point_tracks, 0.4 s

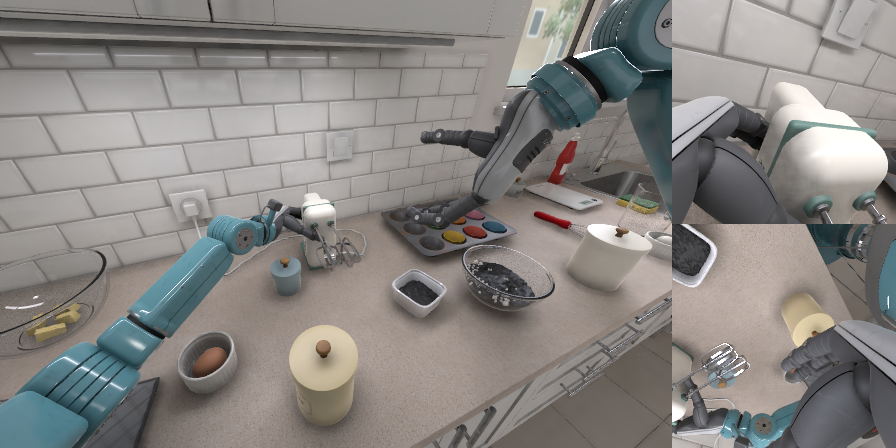R 121 -66 351, -67 -7 74, -16 99 -4, 91, tips 15 -6 124, 21 100 125, 4 99 125. L -56 7 658, 84 27 47, 30 50 -81, 91, tips 15 6 124, 21 -100 125, 4 -100 125. Base. Head 0 31. Camera 466, 0 -85 -52
0: (532.2, 166.3, 0.262)
1: (429.2, 134.9, 0.354)
2: (417.8, 214.4, 0.349)
3: (0.015, -0.006, 0.124)
4: (0.021, 0.100, 0.125)
5: (0.004, 0.099, 0.125)
10: (267.9, 212.3, 0.601)
11: (318.6, 237.6, 0.612)
12: (308.4, 215.4, 0.703)
13: (0.015, 0.006, 0.124)
14: (0.021, -0.100, 0.125)
15: (0.004, -0.100, 0.125)
base: (0.000, 0.000, 0.000)
head: (0.002, 0.548)

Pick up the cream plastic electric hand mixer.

0: (532.3, 166.6, 0.262)
1: (429.4, 135.2, 0.354)
2: (418.0, 214.5, 0.349)
5: (0.004, 0.100, 0.125)
10: (268.2, 212.3, 0.601)
11: (318.1, 236.0, 0.618)
12: (309.3, 216.6, 0.697)
14: (0.021, -0.084, 0.125)
15: (0.004, -0.084, 0.125)
